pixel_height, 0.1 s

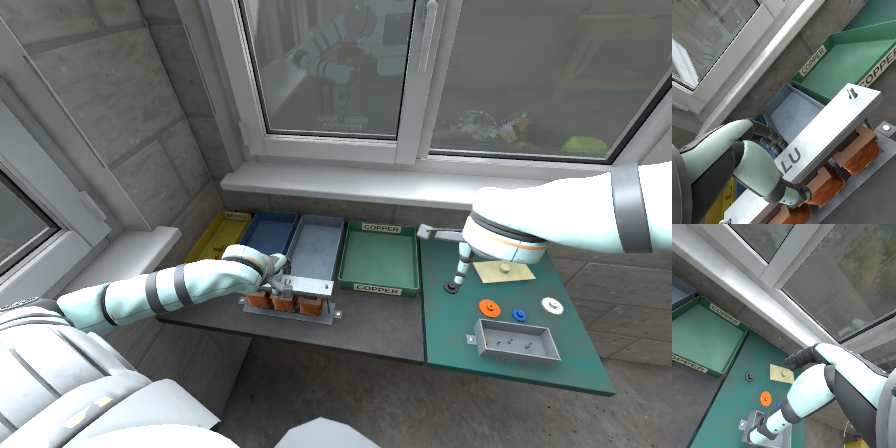R 212 379 298, 0 100 0, 49 0 87, 81, tips 13 -10 103, 18 89 104, 3 90 105. L -147 558 380, 0 100 0, -17 0 -98, 55, tips 12 -5 105, 17 -73 105, 4 -73 105. Base. Camera 682, -2 69 72, 100 3 0

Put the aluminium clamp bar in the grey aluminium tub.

L281281124500500500498t500498500i500503500m500502500
